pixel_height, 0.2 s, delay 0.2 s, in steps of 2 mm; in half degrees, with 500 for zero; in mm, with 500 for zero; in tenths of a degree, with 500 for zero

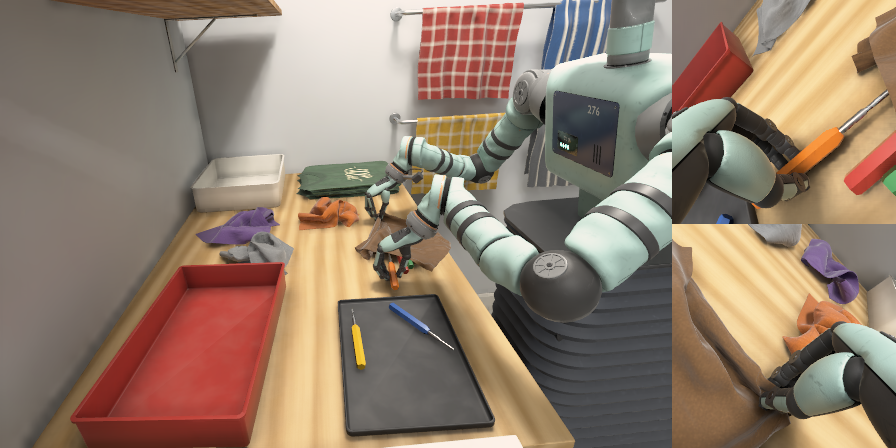R 95 453 1001, 0 100 -6, -100 0 -2, 0, tips 14 32 106, 18 44 106, 6 44 106. L 99 455 705, 0 100 1, 100 0 3, 11, tips 12 -27 104, 18 -50 106, 4 -52 105. Base. Camera 1258, -2 43 90, 100 5 0

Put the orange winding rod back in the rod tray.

R377215402t504536481i497477488m498488493 L394277406500500500489t502487496i499509496m500504499 B500500500
